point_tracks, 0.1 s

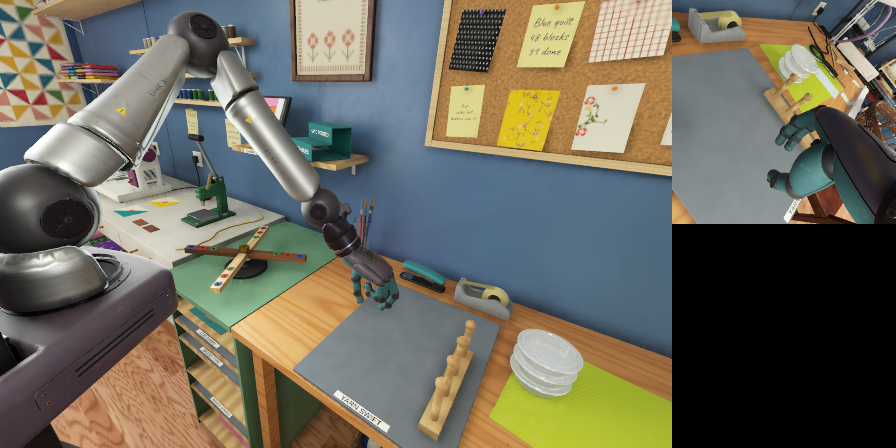R 78 165 659, -3 92 40, 97 12 -21, 33, tips 15 23 125, 24 70 125, 6 71 126, -10 40 66, -22 39 60. Base. Camera 1328, 2 -91 -40
0: (375.2, 250.4, 0.611)
1: (358.8, 296.5, 0.665)
2: (382.7, 300.8, 0.654)
3: (0.015, 0.023, 0.125)
4: (0.024, 0.070, 0.125)
5: (0.006, 0.071, 0.126)
6: (-0.010, 0.040, 0.066)
7: (-0.022, 0.039, 0.060)
base: (0.000, 0.000, 0.000)

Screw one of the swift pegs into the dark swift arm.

0: (404.1, 259.5, 0.568)
1: (384.5, 309.1, 0.619)
2: (410.5, 311.6, 0.614)
4: (0.024, 0.071, 0.125)
5: (0.006, 0.071, 0.125)
6: (-0.010, 0.040, 0.067)
7: (-0.021, 0.039, 0.060)
